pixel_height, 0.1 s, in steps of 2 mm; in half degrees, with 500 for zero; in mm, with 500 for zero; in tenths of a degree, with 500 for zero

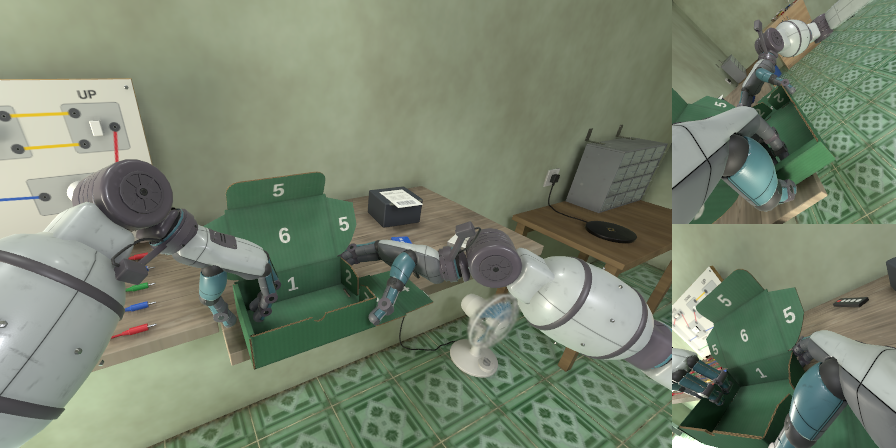R 40 390 492, -80 46 -39, -44 0 90, 119, tips 17 -19 148, 30 143 144, 7 136 152. L -144 380 413, -3 100 8, -90 1 -43, 25, tips 21 -35 153, 30 -80 154, 6 -80 154. Base. Camera 1250, 1 46 89, 100 -2 0

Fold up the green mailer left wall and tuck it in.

R353288430500500500500t500505501i499499500m500495501 L240293455498499500499t500500500i500500500m500500500 B500500500
